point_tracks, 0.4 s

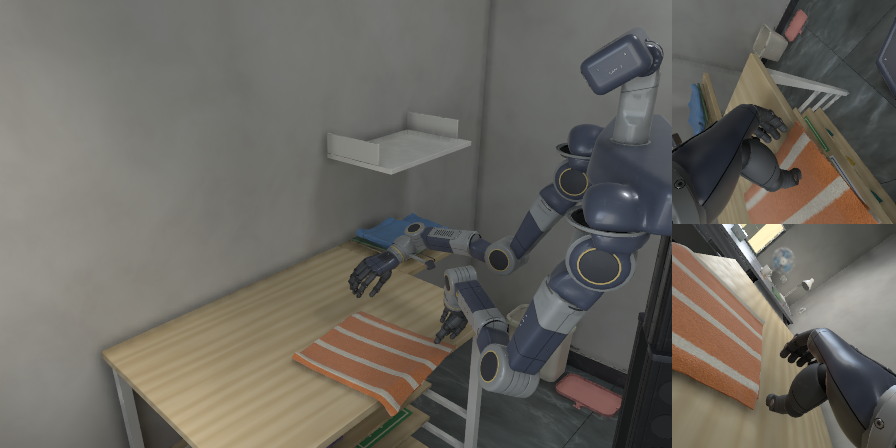R 88 205 1670, -49 84 24, -61 -13 -78, 58, tips 15 11 124, 21 83 125, 4 84 125, -12 84 121, -27 86 110. L 293 304 1517, -43 80 42, -64 6 -77, 57, tips 15 -13 124, 21 -87 126, 4 -83 125, -13 -84 121, -28 -86 110. Base. Camera 1735, -3 -92 -39
0: (385.3, 258.7, 1.641)
1: (372.1, 292.4, 1.700)
2: (357.2, 291.5, 1.640)
3: (0.015, 0.011, 0.124)
4: (0.021, 0.083, 0.125)
5: (0.004, 0.084, 0.125)
6: (-0.012, 0.084, 0.121)
7: (-0.027, 0.086, 0.110)
10: (467.3, 302.8, 1.467)
11: (436.7, 338.9, 1.487)
12: (450.5, 332.8, 1.546)
13: (0.015, -0.013, 0.124)
14: (0.021, -0.087, 0.126)
15: (0.004, -0.083, 0.125)
16: (-0.013, -0.084, 0.121)
17: (-0.028, -0.086, 0.110)
base: (0.000, 0.000, 0.000)

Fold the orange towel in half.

0: (379.8, 261.4, 1.633)
1: (371.4, 294.7, 1.699)
2: (356.1, 297.5, 1.639)
10: (459.4, 298.0, 1.480)
11: (435.0, 337.8, 1.500)
12: (449.2, 329.4, 1.560)
13: (0.015, -0.010, 0.124)
14: (0.021, -0.083, 0.126)
15: (0.004, -0.083, 0.126)
